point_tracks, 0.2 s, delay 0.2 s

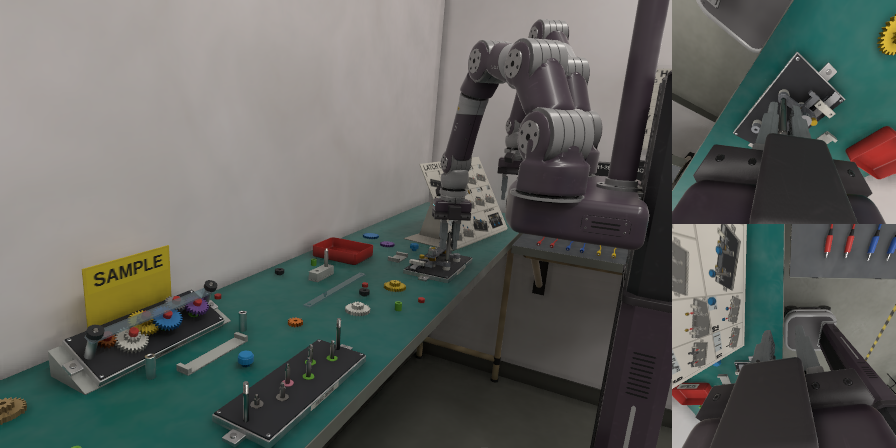R 564 -90 1573, -3 97 24, 94 11 -32, 31. L 307 55 1325, -3 97 24, -100 -4 3, 19. Base. Camera 450, 4 -97 -24
0: (513.8, 158.1, 1.544)
1: (501.0, 194.5, 1.581)
2: (517.7, 195.9, 1.565)
10: (451.4, 200.0, 1.296)
11: (440.3, 242.9, 1.325)
12: (454.6, 243.5, 1.324)
base: (0.000, 0.000, 0.000)

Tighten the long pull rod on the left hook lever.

0: (513.8, 158.1, 1.544)
1: (501.0, 194.5, 1.581)
2: (517.7, 196.0, 1.565)
10: (451.9, 199.9, 1.295)
11: (443.9, 242.9, 1.324)
12: (451.3, 243.3, 1.324)
